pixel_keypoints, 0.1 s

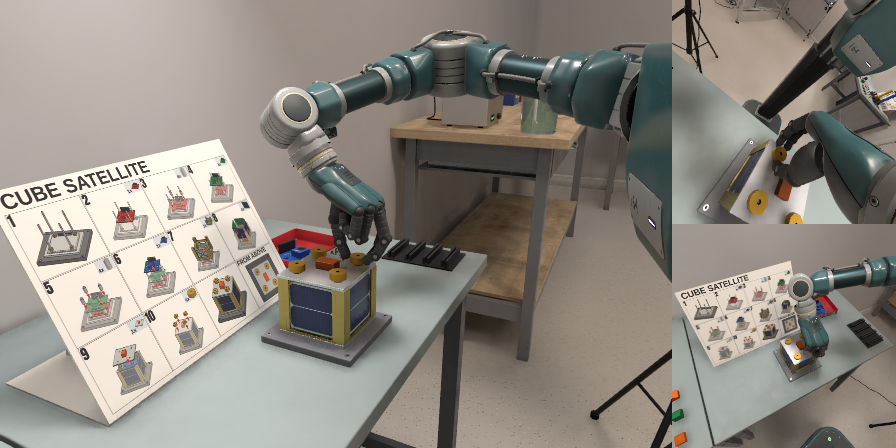R 32 43 813, -1 95 30, 92 12 -38, 22, tips 14 29 124, 24 65 125, 7 66 124, -9 41 57, -22 40 52. Base. Camera 420, -1 -95 -31

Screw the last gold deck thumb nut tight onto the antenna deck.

R521424499508542488532541510t500500500i501499501m500500500r500500500l500500500 B500500500
